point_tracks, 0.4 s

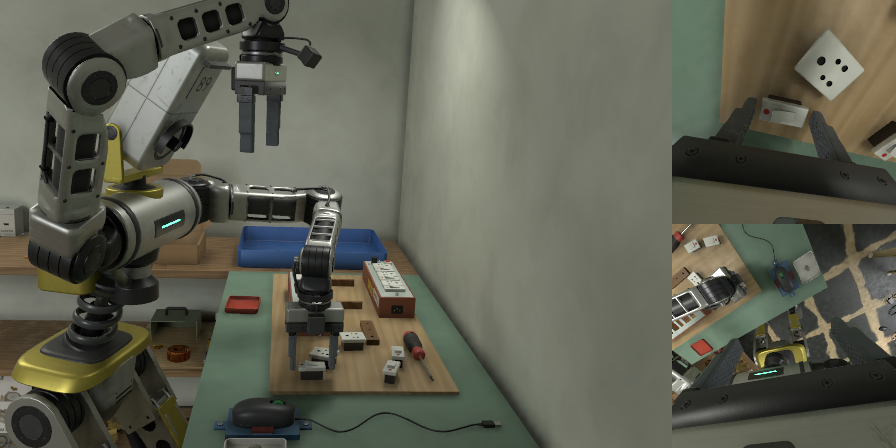R -119 -131 1022, -5 98 22, -22 20 -95, 110. L -47 275 1282, -5 98 22, 99 2 14, 67. Base. Camera 1390, 5 -98 -22
0: (261.2, 62.4, 0.996)
1: (272.4, 137.3, 1.084)
2: (245.1, 143.8, 0.960)
10: (313.7, 304.4, 1.256)
11: (332.9, 361.4, 1.288)
12: (289.4, 362.0, 1.276)
base: (0.000, 0.000, 0.000)

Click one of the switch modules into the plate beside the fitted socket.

0: (261.2, 62.4, 0.996)
1: (272.4, 137.4, 1.084)
2: (245.1, 143.9, 0.960)
10: (313.8, 304.1, 1.256)
11: (327.0, 361.3, 1.287)
12: (295.5, 361.7, 1.278)
